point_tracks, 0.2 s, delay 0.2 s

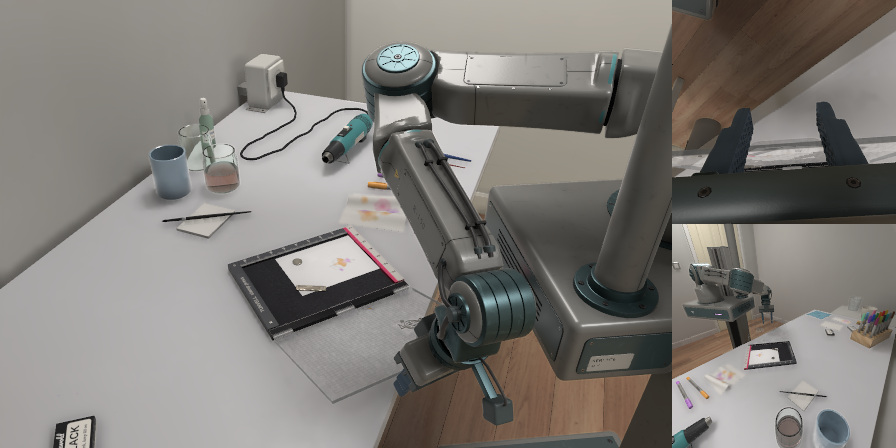R 113 202 780, -20 53 82, -88 28 -39, 50. Camera 1428, 0 -82 -57
0: (453.1, 343.1, 0.681)
1: (441.8, 366.5, 0.794)
2: (398.0, 386.6, 0.766)

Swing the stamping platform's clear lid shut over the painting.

0: (448.4, 320.0, 0.676)
1: (439.2, 350.2, 0.786)
2: (395.1, 369.7, 0.759)
